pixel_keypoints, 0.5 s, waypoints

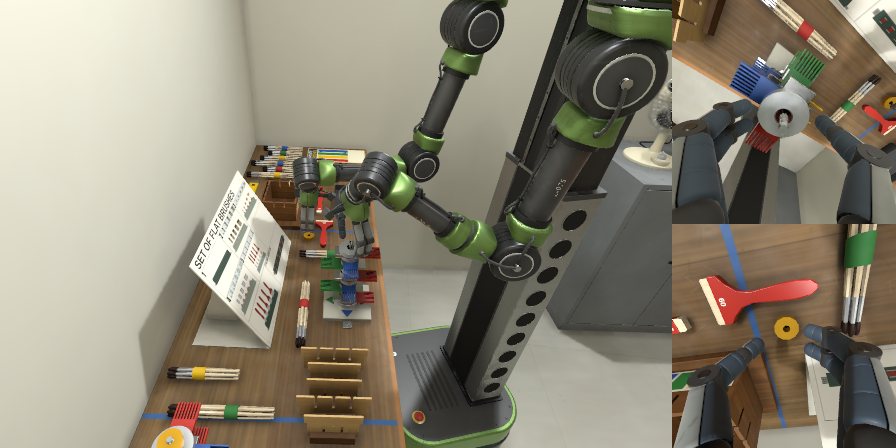R -89 -3 1268, -4 81 58, -7 58 -81, 43, tips 0 -31 145, 12 30 147, -12 30 147. L 38 48 946, -3 81 58, -48 -52 70, 69, tips 0 44 145, 12 -43 146, -12 -43 146. Base. Camera 808, 4 -81 -59

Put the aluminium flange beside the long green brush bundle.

R472451500t500500500i500501500m500500499 L517469505506519498522543511t500492500i500508500m500508500 B500500500
